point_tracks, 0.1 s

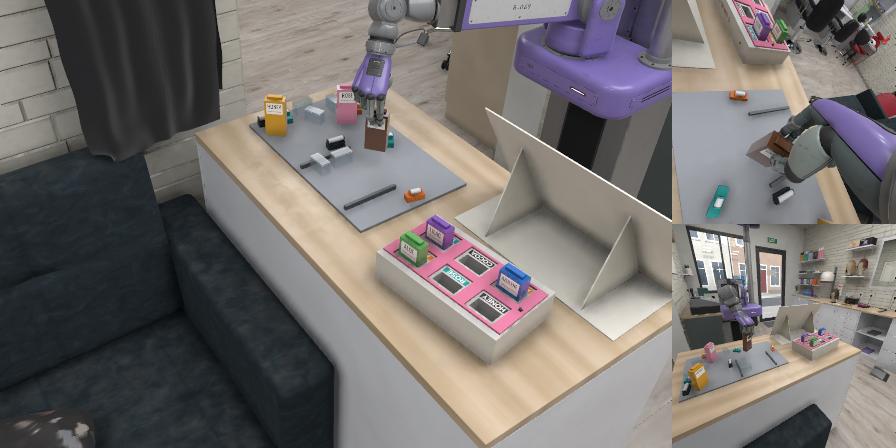R 94 -244 1573, 2 65 76, -29 73 -62, 21, tips 14 29 122, 24 64 123, 6 65 123, -8 28 65, -17 31 56. Base. Camera 1869, 1 -76 -65
0: (378.6, 70.2, 1.482)
1: (379.5, 108.4, 1.586)
2: (374.8, 119.9, 1.561)
3: (0.014, 0.029, 0.122)
4: (0.024, 0.064, 0.123)
5: (0.006, 0.065, 0.123)
6: (-0.008, 0.028, 0.065)
7: (-0.017, 0.031, 0.056)
base: (0.000, 0.000, 0.000)

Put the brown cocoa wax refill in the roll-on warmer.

0: (391.2, 77.0, 1.434)
1: (390.9, 118.5, 1.532)
2: (387.2, 125.9, 1.516)
3: (0.016, 0.043, 0.117)
4: (0.023, 0.055, 0.121)
5: (0.006, 0.058, 0.120)
6: (-0.008, 0.029, 0.064)
7: (-0.017, 0.031, 0.057)
